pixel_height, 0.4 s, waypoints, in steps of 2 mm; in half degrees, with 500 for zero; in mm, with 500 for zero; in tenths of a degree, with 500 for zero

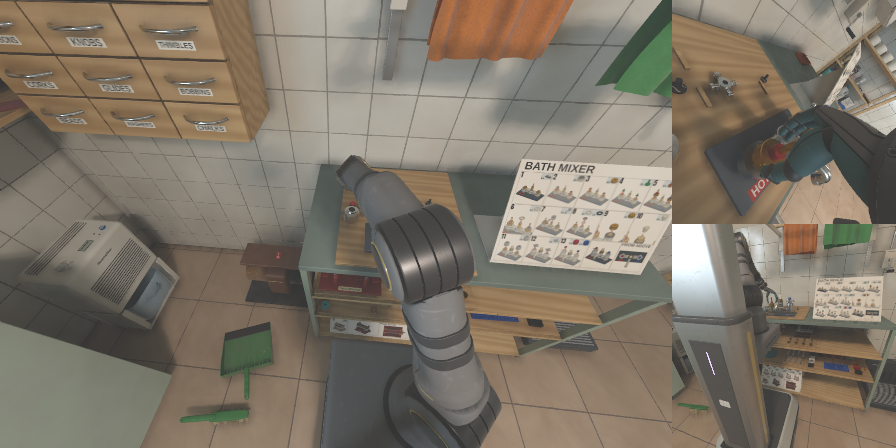R 139 534 461, 0 100 0, 98 0 21, 48, tips 13 9 105, 18 69 105, 4 69 105. Base. Camera 1406, 0 77 63, 100 0 0

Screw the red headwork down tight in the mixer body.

R381221428500391501501t500499500i500501500m500500500 B500500500
